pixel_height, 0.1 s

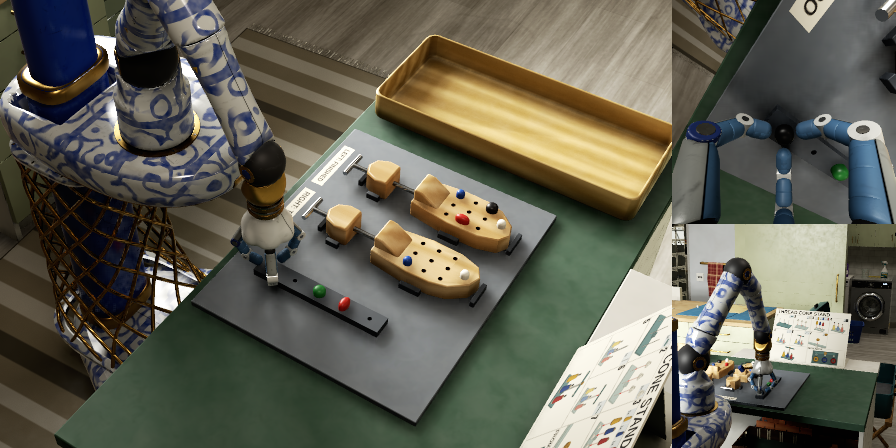R -95 1327 1141, 2 100 1, 92 -1 -39, 30, tips 0 -23 132, 20 12 132, -20 12 132. Base. Camera 1357, 1 73 68, 100 -1 0

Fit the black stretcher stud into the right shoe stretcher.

R270267027500500500499t500500500i500500500m500500500 B500500500
